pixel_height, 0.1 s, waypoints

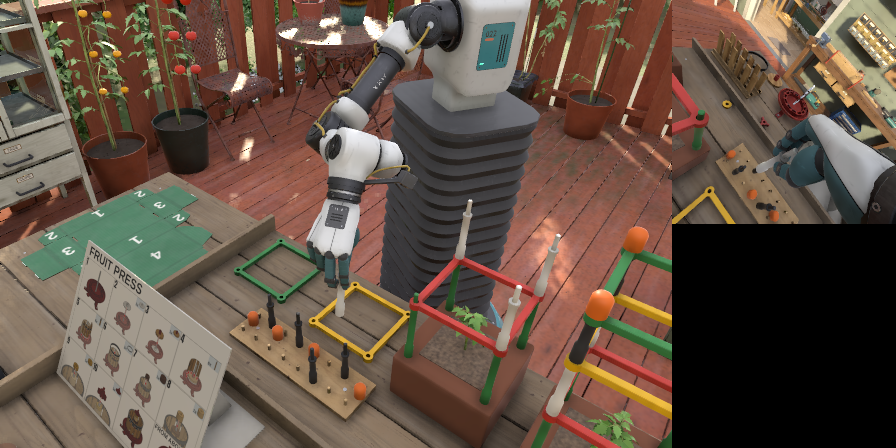R 12 596 648, 0 100 -2, -30 -2 -95, 5, tips 14 34 124, 24 55 126, 6 54 125, -10 42 57, -22 42 51. Base. Camera 869, 0 59 81, 100 0 0

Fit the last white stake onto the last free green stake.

R376258332500501500495t502508498i498493498m500499499r500500500l500500500 B500500500
